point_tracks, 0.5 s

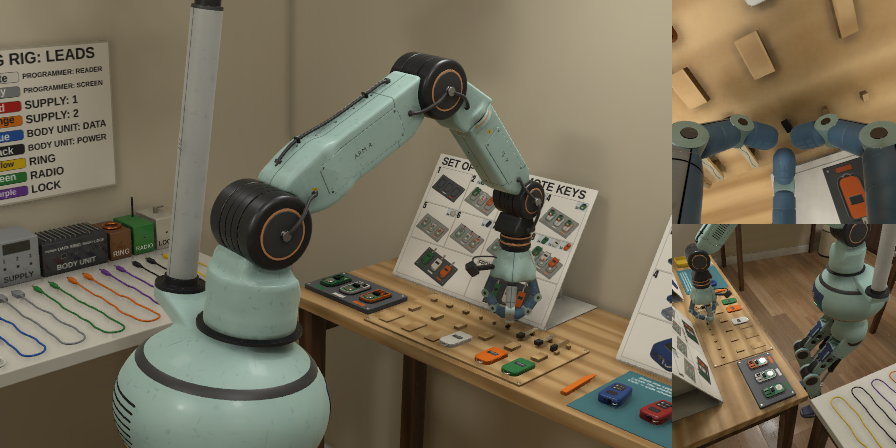R 343 187 1916, -1 95 31, 20 -30 93, 12, tips 0 -14 132, 12 7 133, -12 7 133. Base. Camera 770, 2 -95 -30
0: (512.8, 260.7, 1.879)
1: (508.4, 321.1, 1.901)
2: (509.0, 314.7, 1.931)
3: (0.000, -0.014, 0.132)
4: (0.012, 0.007, 0.133)
5: (-0.012, 0.007, 0.133)
base: (0.000, 0.000, 0.000)

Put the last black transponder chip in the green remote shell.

0: (512.1, 268.0, 1.885)
1: (507.4, 328.1, 1.907)
2: (508.5, 321.8, 1.937)
